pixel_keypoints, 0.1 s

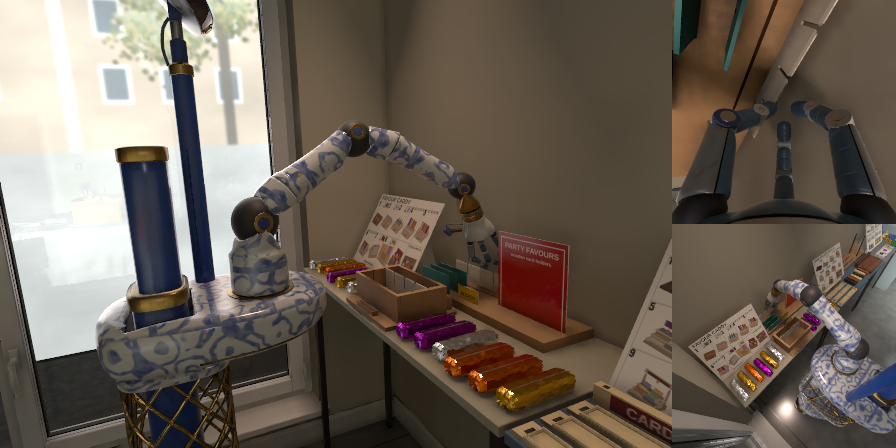R 451 109 1182, 42 85 31, 82 -50 26, 20, tips 0 -18 147, 15 9 147, -15 9 147. Base. Camera 449, -5 -98 -18

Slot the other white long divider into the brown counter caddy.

R638502499645560499657547501t500499500i500500500m500500499 B500500500
